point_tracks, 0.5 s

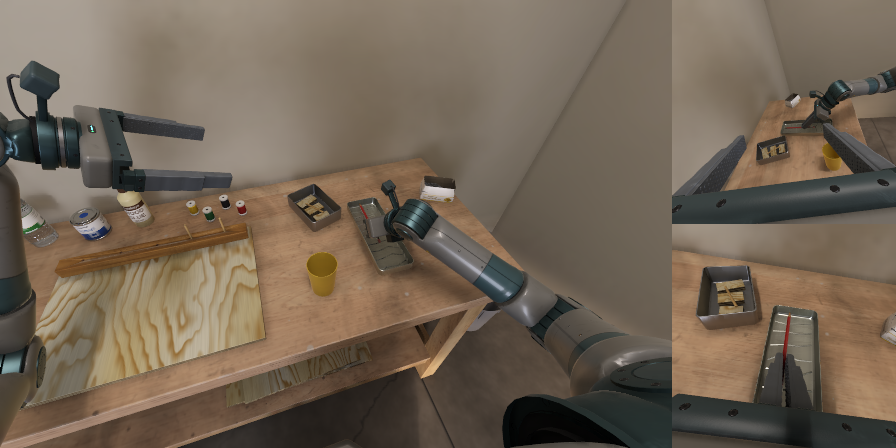R 109 6 836, -20 5 98, 96 -21 20, 6. L -217 -117 486, 72 -8 69, 54 69 -48, 128. Camera 649, 0 -70 -72
0: (387.8, 222.8, 0.719)
1: (368.2, 225.9, 0.833)
2: (376.4, 224.1, 0.839)
10: (120.4, 146.7, 0.404)
11: (222.9, 181.2, 0.451)
12: (194.6, 130.7, 0.522)

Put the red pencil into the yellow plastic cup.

0: (375.6, 193.2, 0.630)
1: (361.4, 217.6, 0.736)
2: (368.5, 215.6, 0.741)
10: (120.3, 146.8, 0.404)
11: (222.7, 181.2, 0.451)
12: (194.4, 130.7, 0.522)
